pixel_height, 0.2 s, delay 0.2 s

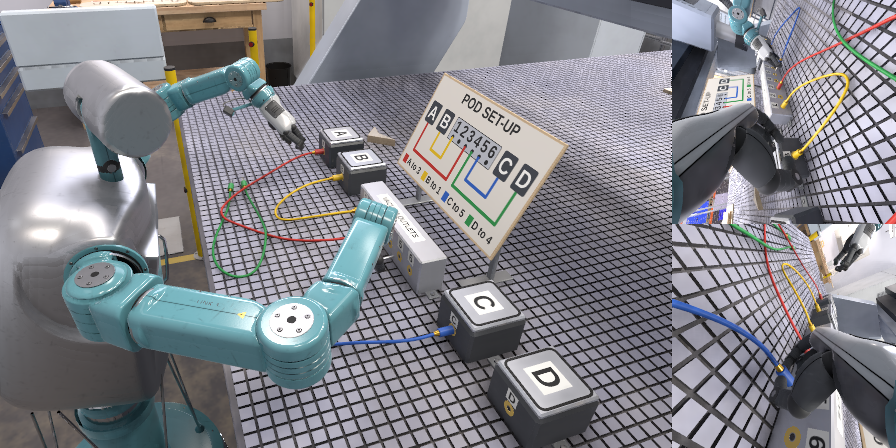R 94 651 816, 34 93 11, -31 0 95, 3, tips 18 33 106, 19 58 108, 7 45 62. L -99 549 1180, 38 88 30, -62 0 78, 14, tips 17 -27 106, 17 -68 108, 7 -43 74. Base. Camera 677, 1 56 83, 100 -1 0

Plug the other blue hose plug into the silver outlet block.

R380262026499500504497t502511494i502488493m500500500 L295146128t500500500i500500499m500500499
